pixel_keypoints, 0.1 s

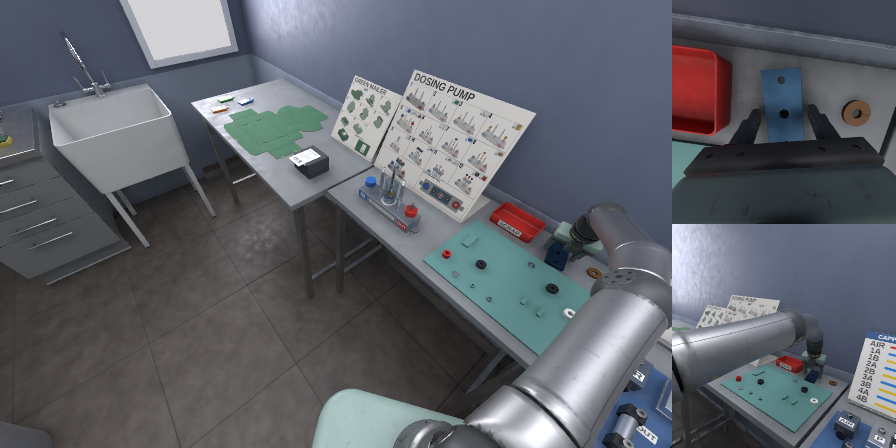R 733 91 887, 17 49 85, 78 46 -42, 68. Base. Camera 729, 0 -67 -74

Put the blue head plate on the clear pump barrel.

R742516503 B500500500
